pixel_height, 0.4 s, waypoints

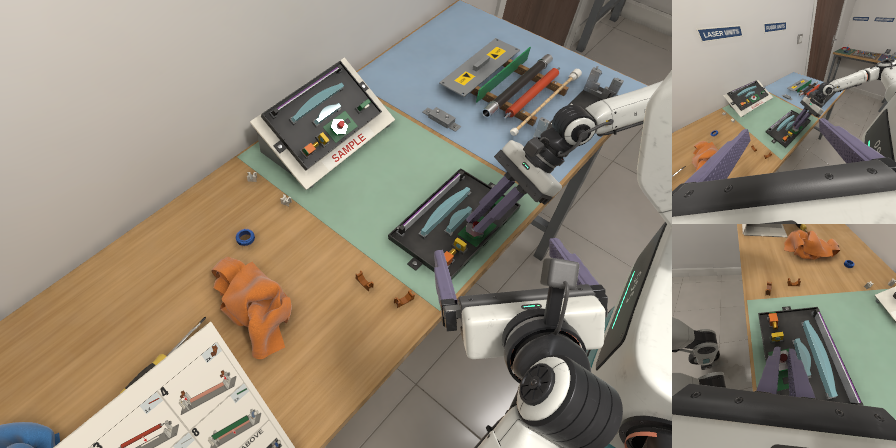R 273 913 681, -59 76 -28, -46 -2 89, 14. L 188 572 374, 4 49 87, 99 -13 3, 128. Base. Camera 963, -1 80 60, 100 2 0

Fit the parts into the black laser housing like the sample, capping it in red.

R477224040500500497493 L496255391500500500500 B500500500
